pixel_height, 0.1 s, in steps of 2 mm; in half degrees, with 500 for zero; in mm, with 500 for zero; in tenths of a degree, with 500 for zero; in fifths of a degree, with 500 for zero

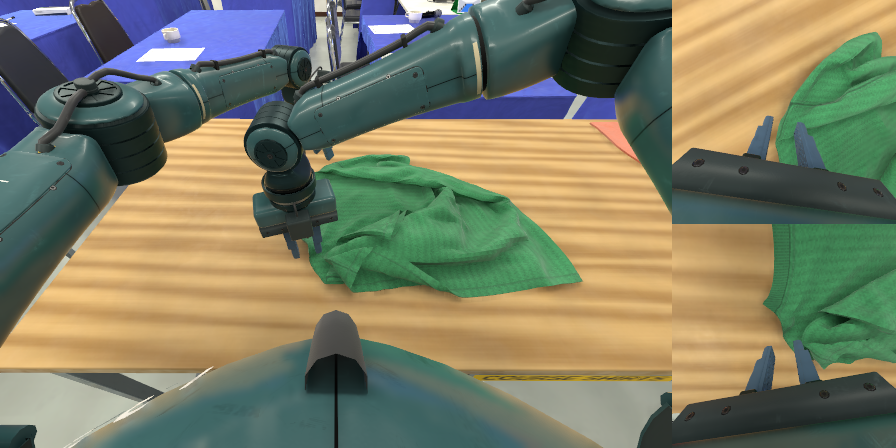R -51 368 278, 7 100 1, 97 -7 24, 27. L -31 362 559, 23 95 23, 74 -2 -68, 31. Base. Head 0 48. Camera 1224, 0 74 67, 100 0 0

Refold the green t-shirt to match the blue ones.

R306252421499498498500 L324155424497508494500 B500500500
